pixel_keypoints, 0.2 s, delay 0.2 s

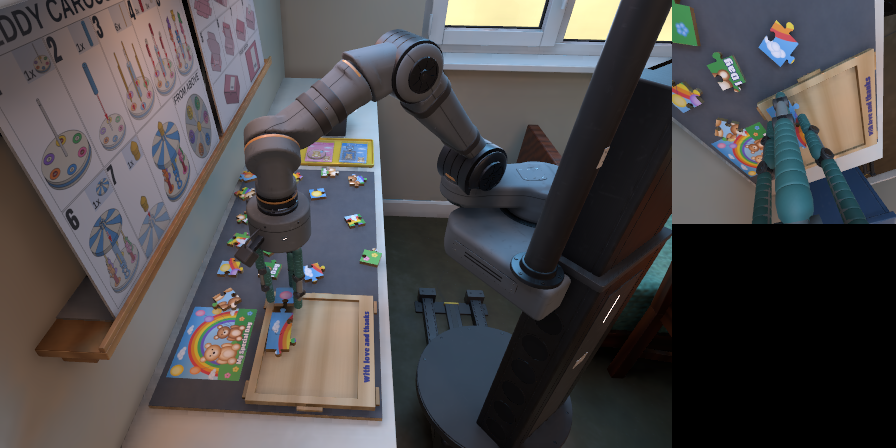R -91 126 787, 0 79 61, 97 -15 19, 46. Base. Camera 633, 1 -79 -61

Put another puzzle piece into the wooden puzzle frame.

R443534495433611498464604493 B500500500
